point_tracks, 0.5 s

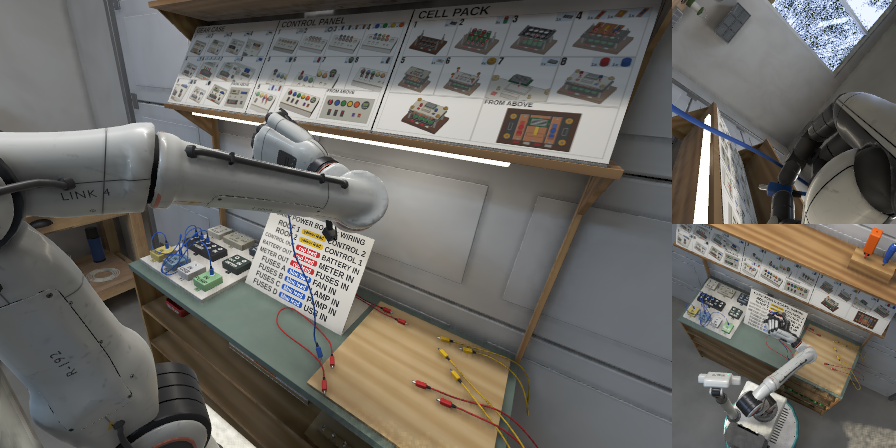R -109 -195 668, -2 -60 80, -97 -19 -17, 0, tips 24 51 154, 26 79 157, 9 64 89, -14 61 79, -31 60 72. Base. Camera 662, 6 -91 -40
0: (279.2, 158.2, 0.571)
1: (290.5, 136.3, 0.669)
2: (281.5, 134.2, 0.666)
3: (0.024, 0.051, 0.154)
4: (0.026, 0.079, 0.157)
5: (0.009, 0.064, 0.089)
6: (-0.014, 0.061, 0.079)
7: (-0.031, 0.060, 0.072)
base: (0.000, 0.000, 0.000)

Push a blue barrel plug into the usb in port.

0: (245.1, 186.0, 0.650)
1: (261.5, 164.3, 0.750)
2: (253.9, 160.5, 0.744)
3: (0.026, 0.067, 0.147)
4: (0.029, 0.063, 0.148)
